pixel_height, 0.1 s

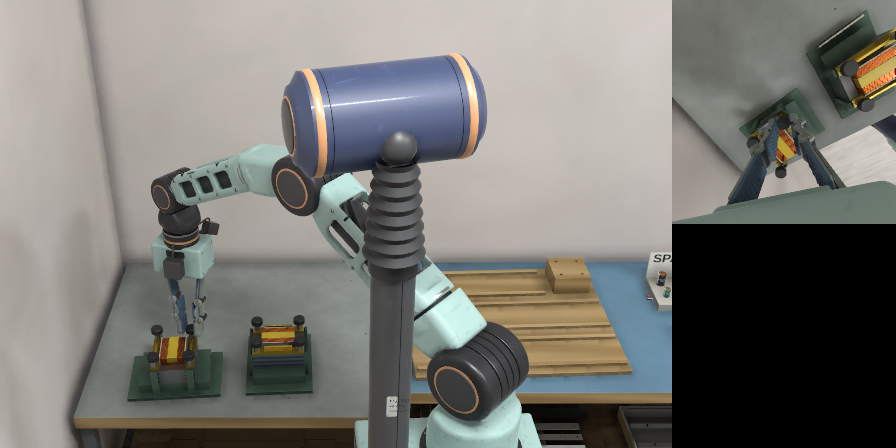R -281 1071 1413, 0 100 -2, 96 -1 -28, 21. Base. Camera 1170, 0 52 85, 100 1 0

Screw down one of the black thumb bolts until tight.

R189320098502555498491 B500500500
